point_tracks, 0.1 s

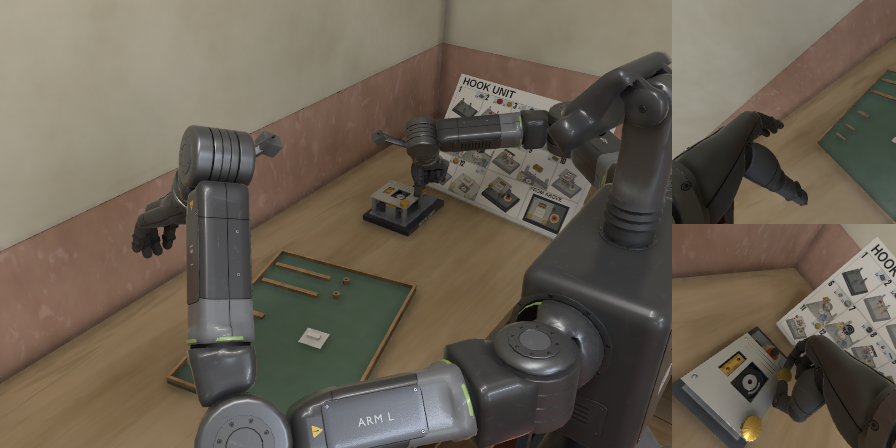R 206 -75 1527, 0 84 55, 38 -50 78, 8, tips 17 31 106, 18 63 108, 6 45 63, -10 43 56, -22 41 51. L -202 48 877, 1 84 55, 78 34 -53, 96, tips 15 12 123, 21 -106 124, 4 -106 125, -13 -107 122, -28 -104 102. Base. Camera 845, -1 -84 -55
0: (424.2, 147.0, 1.462)
1: (418.6, 194.6, 1.516)
2: (421.8, 189.2, 1.538)
3: (0.017, 0.031, 0.106)
4: (0.018, 0.063, 0.108)
5: (0.006, 0.045, 0.063)
6: (-0.010, 0.043, 0.056)
7: (-0.022, 0.041, 0.051)
10: (176.2, 182.4, 0.811)
11: (217.5, 273.6, 0.846)
12: (162.7, 242.8, 0.908)
13: (0.015, 0.012, 0.123)
14: (0.021, -0.106, 0.124)
15: (0.004, -0.106, 0.125)
16: (-0.013, -0.107, 0.122)
17: (-0.028, -0.104, 0.102)
base: (0.000, 0.000, 0.000)

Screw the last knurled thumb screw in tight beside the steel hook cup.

0: (423.2, 147.6, 1.460)
1: (417.1, 194.6, 1.517)
2: (422.4, 190.3, 1.534)
3: (0.017, 0.032, 0.106)
4: (0.018, 0.062, 0.107)
7: (-0.021, 0.041, 0.051)
10: (175.5, 182.5, 0.811)
11: (217.0, 273.7, 0.846)
12: (162.3, 242.9, 0.908)
